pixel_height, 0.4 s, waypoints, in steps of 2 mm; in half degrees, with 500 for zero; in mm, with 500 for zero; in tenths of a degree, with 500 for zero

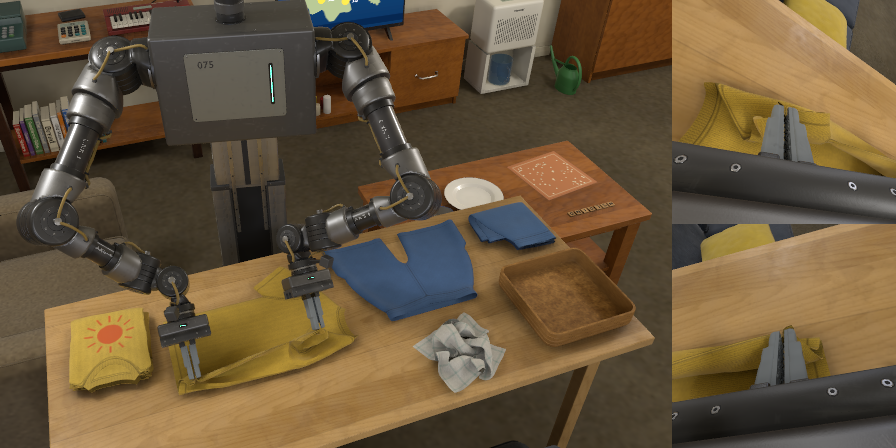R -315 1209 930, 27 61 -74, -94 -1 -34, 4. L -42 1185 1054, 25 65 -71, -84 -23 -50, 4. Base. Camera 2037, 0 64 77, 100 0 0

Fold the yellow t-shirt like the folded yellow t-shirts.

R193372414500500500502 L313321416496497501496 B500500500
